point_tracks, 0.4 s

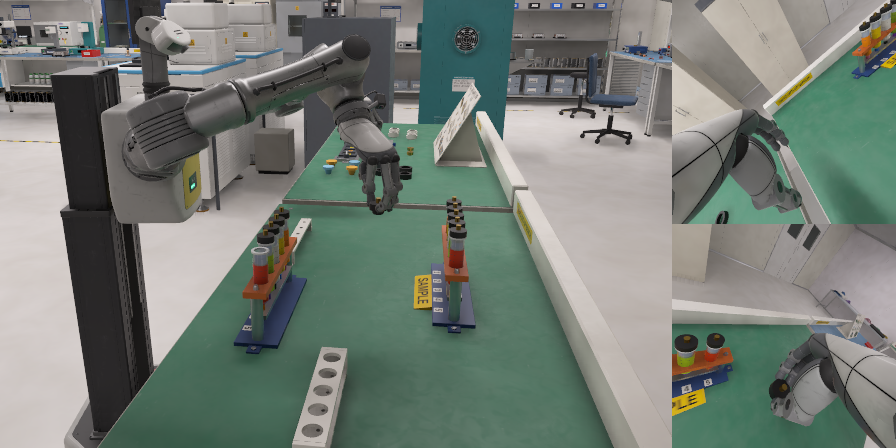R 76 -40 1109, 1 95 32, 49 27 -83, 24, tips 15 29 134, 25 69 135, 6 69 135, -11 47 60. L 61 -250 1764, 0 94 33, -97 -7 22, 69, tips 12 -8 134, 26 -93 136, 7 -94 136, -11 -44 71. Base. Camera 567, 0 -94 -33
0: (378.2, 133.7, 1.070)
1: (371.0, 197.5, 1.127)
2: (384.6, 203.6, 1.090)
3: (0.015, 0.029, 0.134)
4: (0.025, 0.069, 0.135)
5: (0.006, 0.069, 0.135)
6: (-0.011, 0.047, 0.060)
10: (356.8, 92.2, 1.724)
11: (341.2, 134.4, 1.773)
12: (371.8, 135.7, 1.754)
13: (0.012, -0.008, 0.134)
14: (0.026, -0.093, 0.136)
15: (0.007, -0.094, 0.136)
16: (-0.011, -0.044, 0.071)
base: (0.000, 0.000, 0.000)

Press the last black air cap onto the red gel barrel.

0: (320.4, 144.3, 1.053)
1: (316.0, 209.4, 1.104)
2: (326.0, 213.6, 1.082)
3: (0.016, 0.047, 0.129)
4: (0.024, 0.060, 0.132)
5: (0.006, 0.061, 0.132)
6: (-0.011, 0.046, 0.060)
10: (356.7, 92.2, 1.724)
11: (341.2, 134.4, 1.773)
12: (371.8, 135.7, 1.754)
13: (0.012, -0.009, 0.134)
15: (0.007, -0.093, 0.135)
